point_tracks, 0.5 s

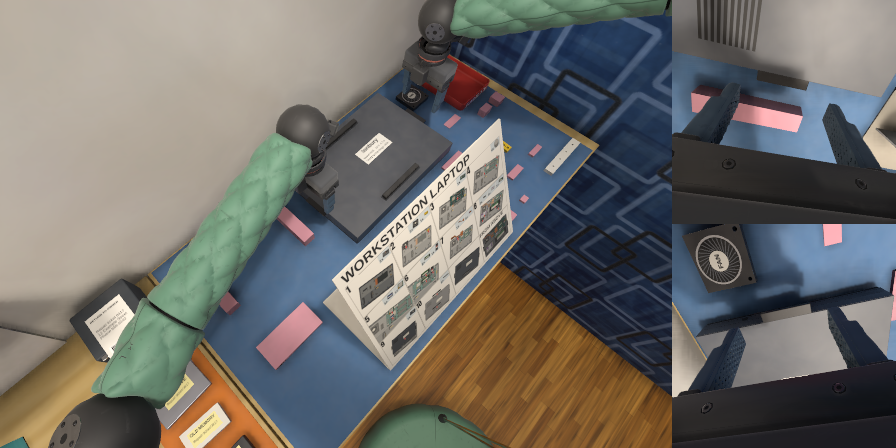R 208 -310 910, 2 42 91, 72 62 -31, 80. L -48 -63 800, 3 43 90, 72 62 -31, 80. Base. Camera 793, -2 -42 -90
0: (430.5, 55.6, 0.801)
1: (404.3, 85.9, 0.925)
2: (436.5, 107.0, 0.895)
10: (307.4, 161.9, 0.692)
11: (329.6, 207.9, 0.785)
12: (296.9, 180.5, 0.816)
base: (0.000, 0.000, 0.000)

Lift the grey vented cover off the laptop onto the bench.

0: (425.9, 70.0, 0.835)
1: (401.2, 97.4, 0.959)
2: (432.1, 118.1, 0.929)
10: (308.0, 173.0, 0.727)
11: (329.1, 215.8, 0.820)
12: (297.8, 189.2, 0.851)
